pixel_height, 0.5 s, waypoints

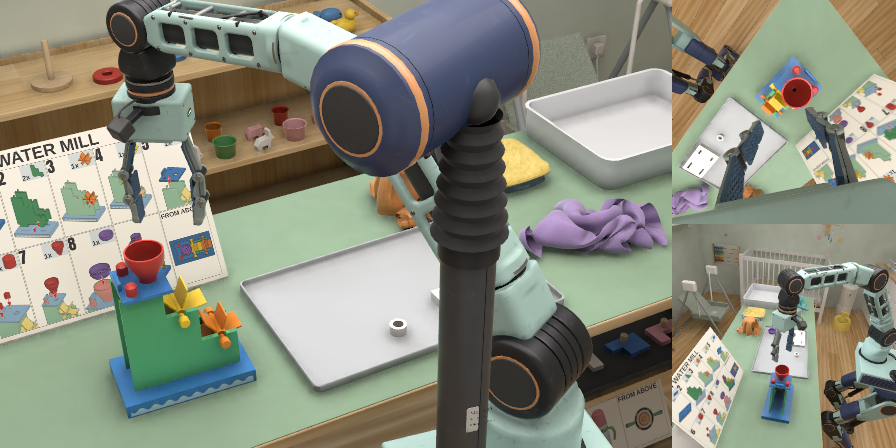R -264 776 1267, 0 100 0, -99 0 12, 75. Base. Camera 1070, -2 54 84, 100 3 0

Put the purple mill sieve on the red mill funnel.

R275203229500497500497
